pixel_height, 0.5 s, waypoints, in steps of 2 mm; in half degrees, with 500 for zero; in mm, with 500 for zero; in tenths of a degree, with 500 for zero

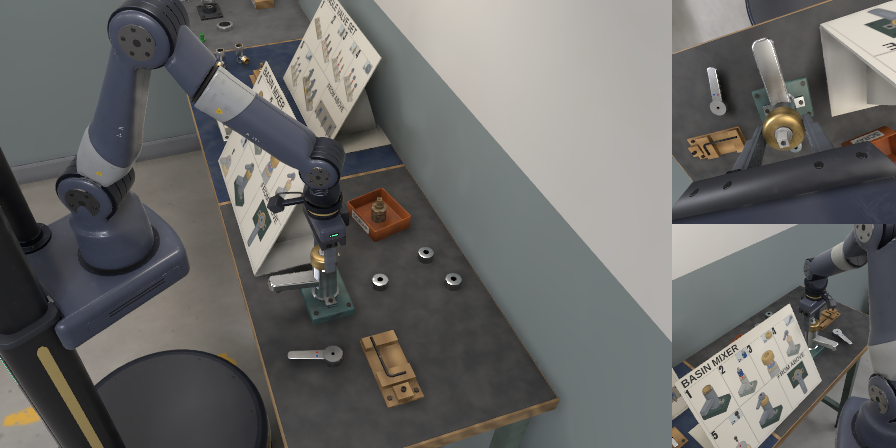R -26 861 814, 0 100 0, -34 0 94, 52. Base. Camera 1870, 0 69 72, 100 1 0

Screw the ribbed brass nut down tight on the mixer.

R323254505501619500490 B500500500
